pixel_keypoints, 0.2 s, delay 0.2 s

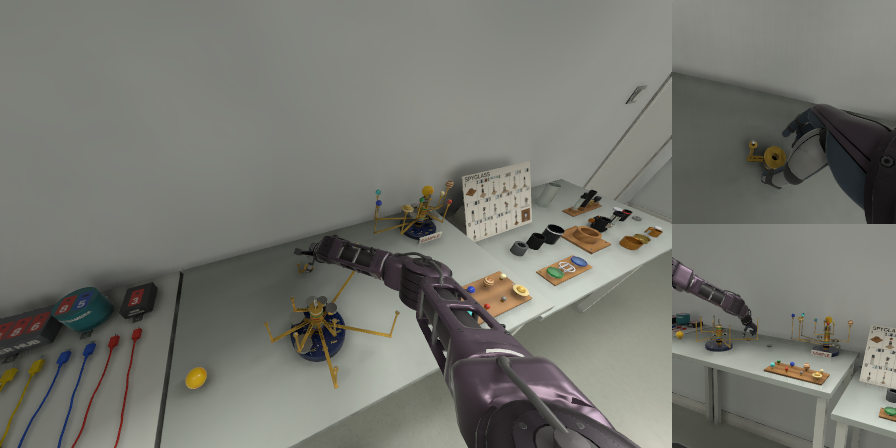R -95 133 792, -37 73 58, -1 -63 78, 35, tips 13 6 105, 13 71 105, 5 36 62, -8 34 55, -18 33 50. Base. Camera 636, 0 -78 -63

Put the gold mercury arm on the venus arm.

R483527517471569522472555511t500504500i500492500m500500499l500500500 B500500500
